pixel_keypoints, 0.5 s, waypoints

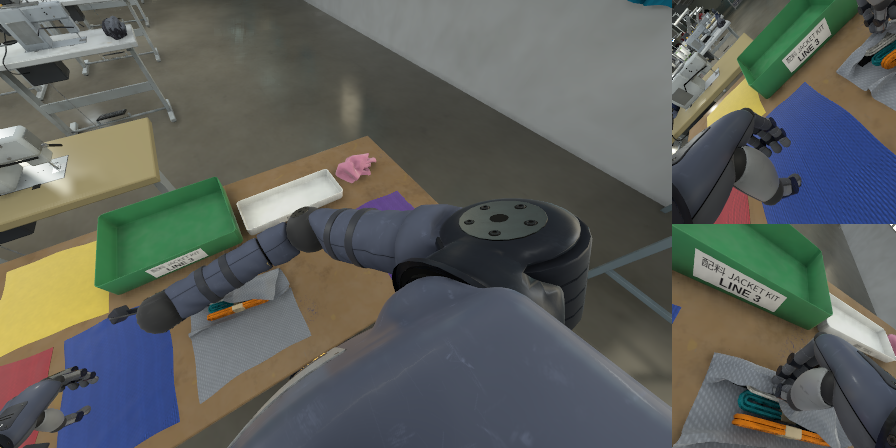R -353 197 632, 1 59 81, -17 -79 58, 0, tips 15 41 125, 22 51 125, 4 51 125, -12 49 122, -28 51 109. L -530 364 475, -2 52 85, 34 80 -49, 37, tips 15 -21 124, 21 -73 125, 4 -73 125, -12 -74 121, -27 -76 109. Base. Head -40 56. Camera 700, 0 -56 -83

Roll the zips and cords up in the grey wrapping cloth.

R372575422393612427392590446t500484500i500518501m500518500r500519500l500516500 L230758514284772509287720515t500503501i500497500m500496500r500497500l500497500 B500500500
